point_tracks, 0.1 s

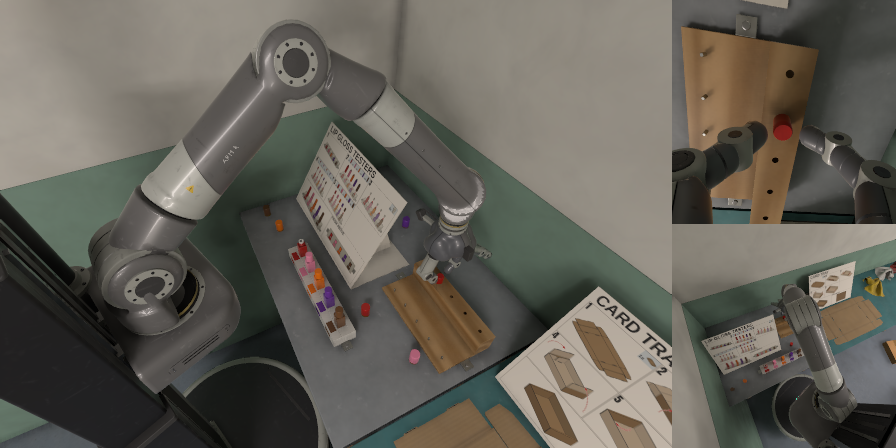R 266 121 893, 8 67 74, 85 -43 30, 29, tips 0 -27 175, 30 124 157, 0 25 178, -30 124 157. Base. Camera 831, -3 -70 -72
0: (447.6, 240.8, 0.804)
1: (433.0, 275.5, 0.885)
2: (447.6, 266.4, 0.900)
3: (0.000, -0.027, 0.175)
4: (0.030, 0.124, 0.157)
5: (0.000, 0.025, 0.178)
6: (-0.030, 0.124, 0.157)
base: (0.000, 0.000, 0.000)

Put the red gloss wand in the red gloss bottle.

0: (446.6, 244.3, 0.813)
1: (433.3, 277.7, 0.895)
2: (445.7, 269.8, 0.908)
3: (0.000, -0.023, 0.175)
4: (0.030, 0.125, 0.158)
5: (0.000, 0.021, 0.178)
6: (-0.030, 0.125, 0.158)
